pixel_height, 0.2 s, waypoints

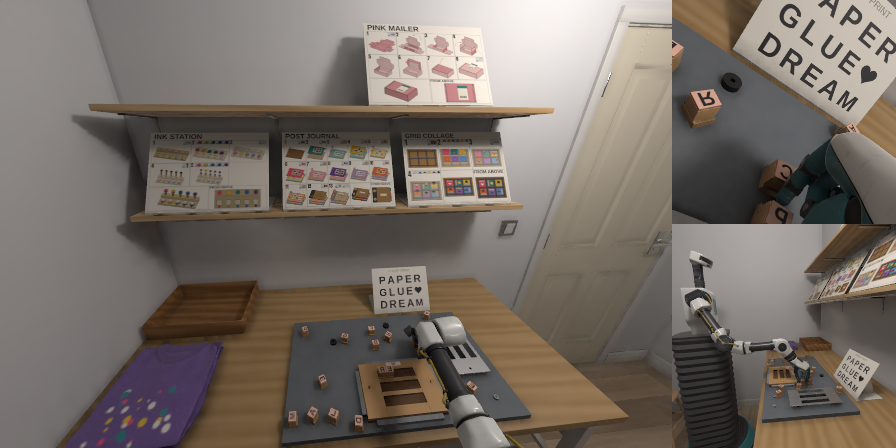R 304 706 576, 0 100 0, 6 0 100, 12, tips 15 28 124, 15 67 125, 6 43 74, -10 40 66, -21 39 59. Base. Camera 757, 0 37 93, 100 0 0

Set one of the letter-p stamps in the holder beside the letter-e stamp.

R421348049500500500496t500502500i500495500m500500500r500500500l500500500 B500500500
